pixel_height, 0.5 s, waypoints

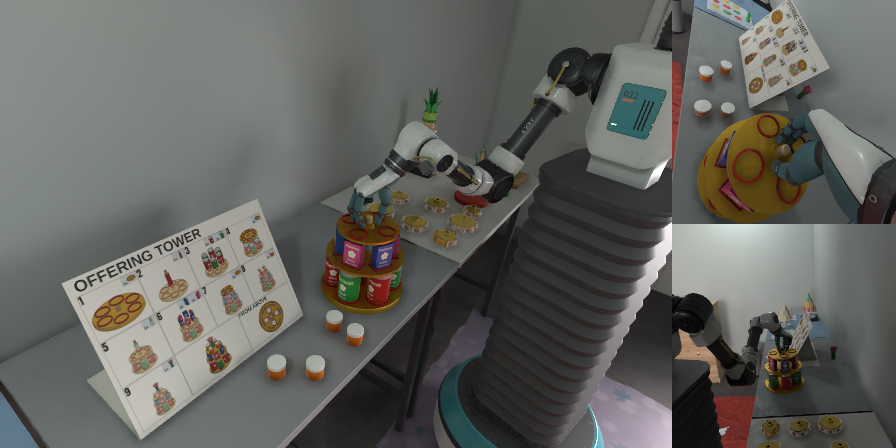R 113 517 912, 1 100 -2, -97 0 -24, 25, tips 15 26 124, 24 66 126, 6 66 125, -10 43 56, -22 42 51. Base. Camera 721, 3 50 86, 100 -6 0

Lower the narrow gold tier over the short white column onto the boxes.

R368220203501500501514t501493500i499508500m500508500r501497504l501497504 B500500500
